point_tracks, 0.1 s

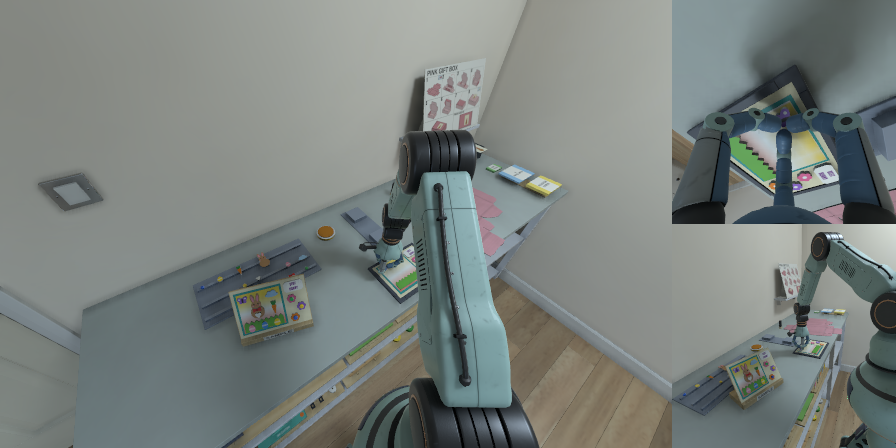R 180 160 921, 0 73 68, 45 -61 65, 7, tips 0 -12 132, 10 6 132, -10 6 132. Base. Camera 769, 0 -73 -68
0: (388.5, 244.4, 0.839)
1: (382.6, 269.2, 0.912)
2: (385.1, 263.8, 0.930)
3: (0.000, -0.012, 0.132)
4: (0.010, 0.006, 0.132)
5: (-0.010, 0.006, 0.132)
base: (0.000, 0.000, 0.000)

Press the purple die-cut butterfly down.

0: (388.6, 244.5, 0.839)
1: (383.1, 268.5, 0.914)
2: (384.8, 264.6, 0.927)
3: (0.000, -0.009, 0.132)
4: (0.006, 0.003, 0.132)
5: (-0.006, 0.003, 0.132)
